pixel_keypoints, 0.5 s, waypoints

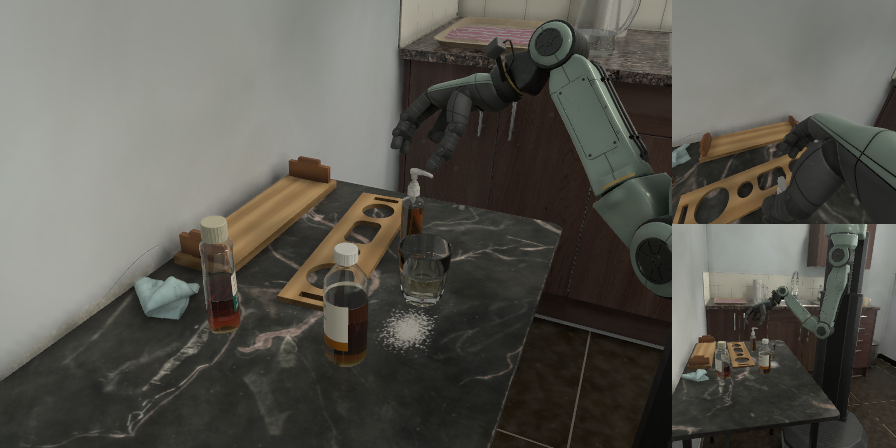R 137 -121 999, -52 84 14, -47 -42 78, 73, tips 20 10 149, 31 102 150, 8 102 150, -14 48 80. Base. Camera 548, 0 -88 -47

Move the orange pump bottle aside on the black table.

R619335519593439525567415512t499508500i500491500m500491500r500501500 B500500500
